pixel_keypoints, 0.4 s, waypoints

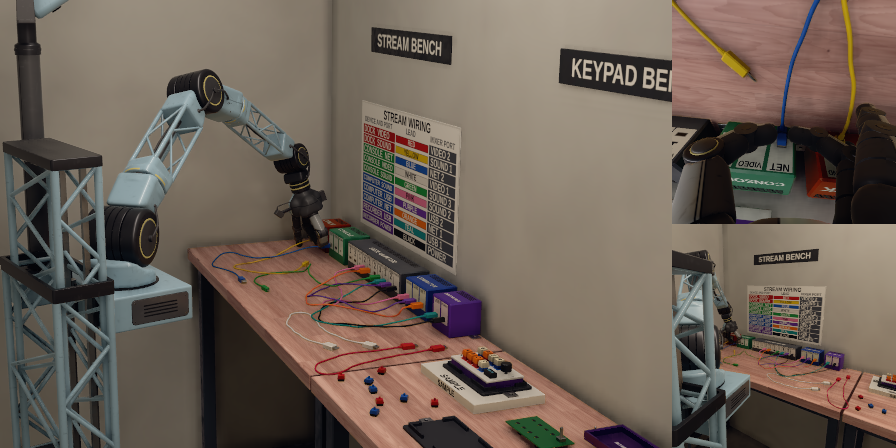R -51 60 3158, 29 91 28, -38 -16 91, 12, tips 0 -21 159, 30 102 174, 0 15 161, -30 96 176. Base. Camera 818, 1 -97 -23

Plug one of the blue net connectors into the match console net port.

R471474500484531499479527501t500499500i500507496m500502500r500510495 B500500500
